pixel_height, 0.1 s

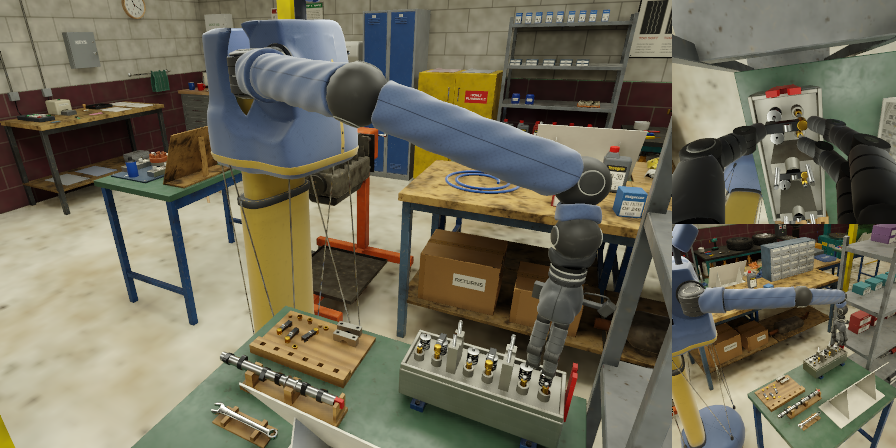R 411 597 680, -1 100 1, -63 0 -78, 46, tips 0 -34 177, 15 39 178, -15 29 177. Camera 763, -1 41 91, 100 2 0

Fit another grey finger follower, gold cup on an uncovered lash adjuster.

R545361149499500499485t500505499i500492499m500500500
